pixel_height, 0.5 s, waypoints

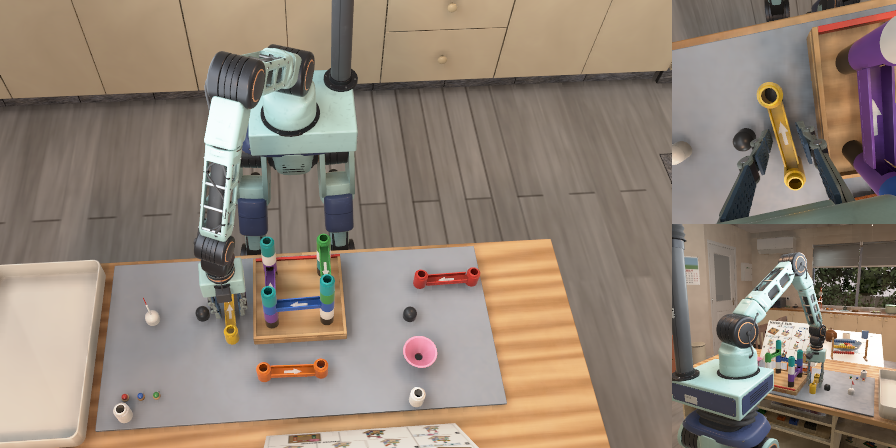R -234 1504 748, 0 100 0, 99 0 16, 44. Base. Camera 1541, 1 83 55, 100 -1 0

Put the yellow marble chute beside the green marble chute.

R229308037500500500460 B500500500
